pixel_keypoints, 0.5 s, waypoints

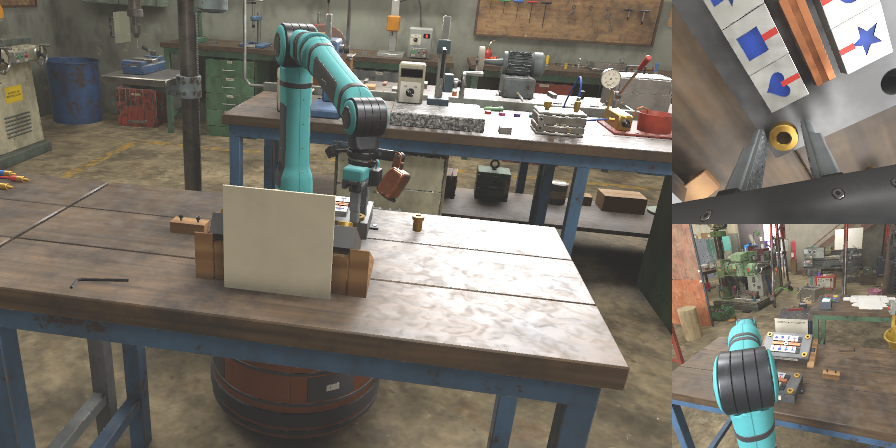R 51 -22 1362, -5 93 36, 40 -31 86, 36. Base. Camera 524, 5 -93 -36

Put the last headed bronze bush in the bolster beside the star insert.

R533384494525465494533456494 B500499500
